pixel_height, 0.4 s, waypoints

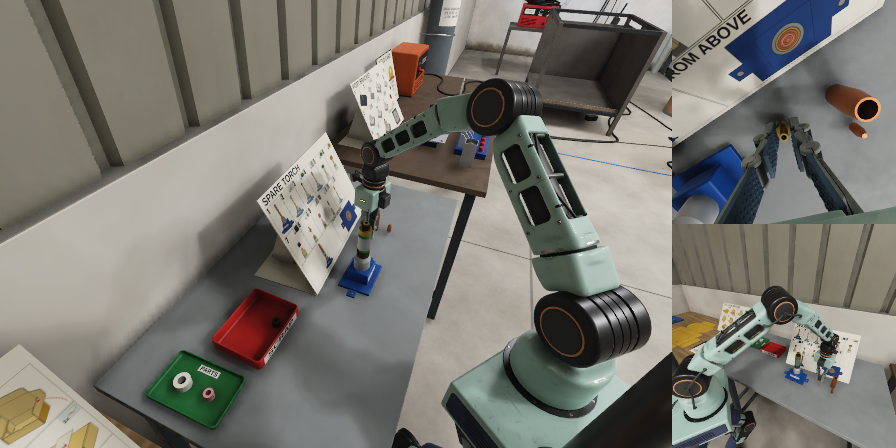R 119 686 816, -1 100 0, 62 0 78, 17. Base. Camera 721, 2 62 78, 100 -3 0

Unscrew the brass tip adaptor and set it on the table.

R366235031500499500492 B500500500
